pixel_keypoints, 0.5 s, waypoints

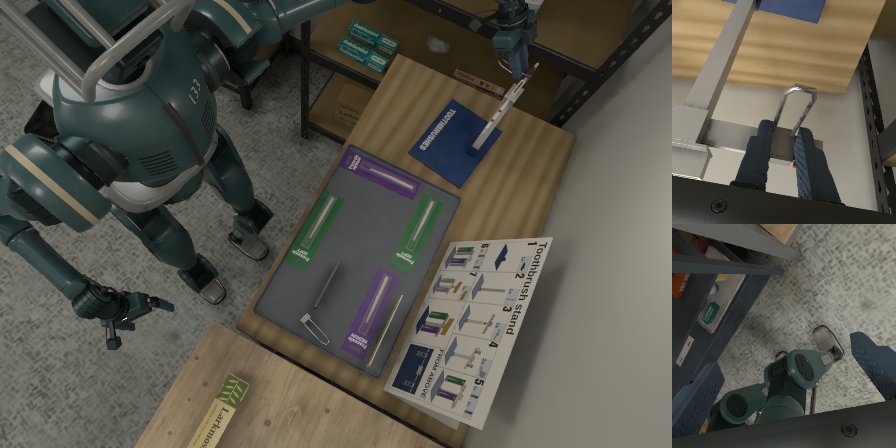R -487 244 1206, 26 35 90, -90 44 9, 110. L 443 -372 1105, 40 63 67, 62 -72 31, 21. Base. Camera 2002, 7 -34 -94

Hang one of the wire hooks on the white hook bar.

R284625500 L675198498687256500676278496
